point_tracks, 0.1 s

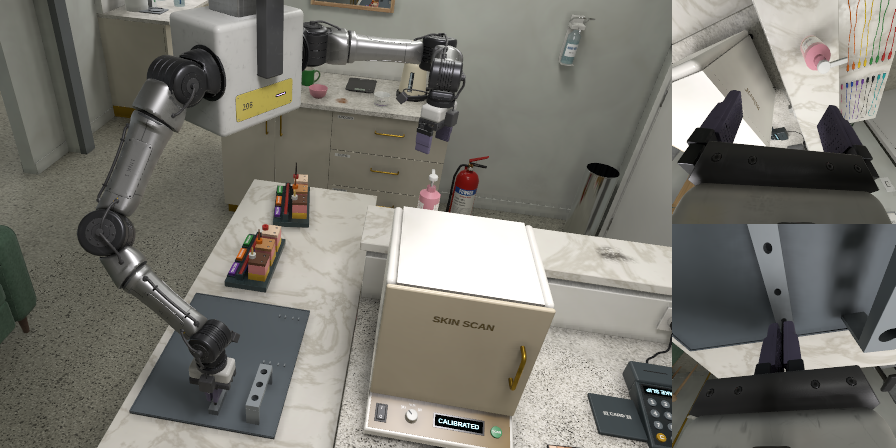R -291 404 1276, -7 83 55, 99 14 -9, 5. L 251 -214 1376, -7 83 56, 62 -41 68, 94. Base. Camera 1134, 7 -83 -56
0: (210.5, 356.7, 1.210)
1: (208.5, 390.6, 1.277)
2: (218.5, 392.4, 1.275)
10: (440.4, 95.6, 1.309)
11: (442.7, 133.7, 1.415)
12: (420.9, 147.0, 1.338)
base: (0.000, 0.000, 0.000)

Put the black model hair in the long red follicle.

0: (212.0, 341.4, 1.211)
1: (210.8, 376.1, 1.278)
2: (219.0, 377.6, 1.277)
10: (440.4, 95.6, 1.309)
11: (442.6, 133.8, 1.415)
12: (420.9, 147.0, 1.338)
